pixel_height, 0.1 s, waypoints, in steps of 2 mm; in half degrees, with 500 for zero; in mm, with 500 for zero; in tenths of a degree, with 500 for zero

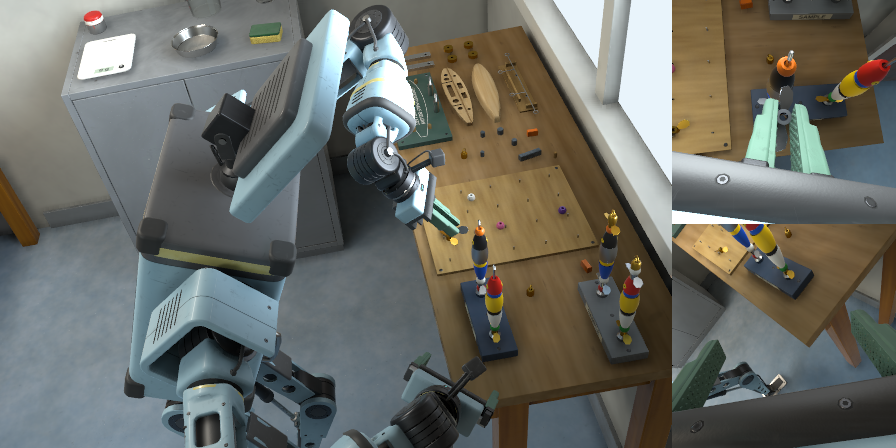R 36 1055 695, 28 60 75, 82 26 -51, 110. L 61 1042 1023, 62 78 -11, -18 1 -98, 12. Base. Camera 2126, -11 70 71, 99 15 0

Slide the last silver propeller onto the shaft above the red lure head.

R458378535500500499500 L465240557500534499497 B499500500
